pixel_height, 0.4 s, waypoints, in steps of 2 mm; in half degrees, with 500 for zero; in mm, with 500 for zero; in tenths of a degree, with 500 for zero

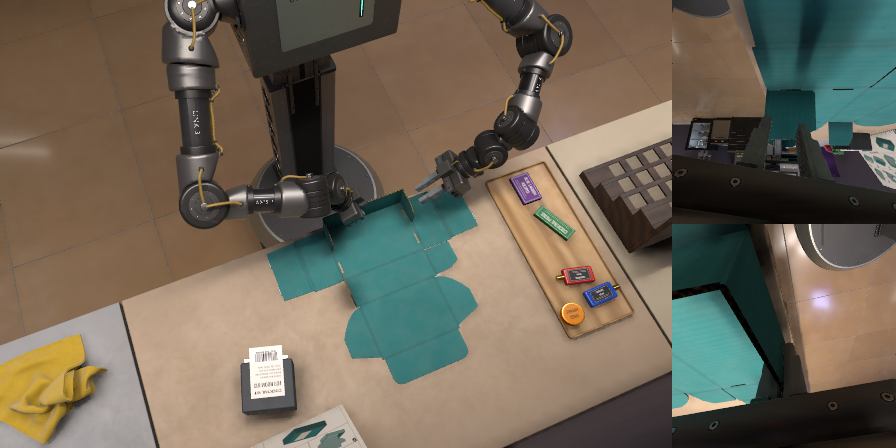R 72 1361 621, 41 90 14, -38 2 93, 3. L 236 1323 657, -72 64 -26, 20 -16 -97, 29. Base. Camera 2251, 1 92 40, 100 -1 0

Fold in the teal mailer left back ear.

R358211447502500496497 L438200473464554473486 B500500500
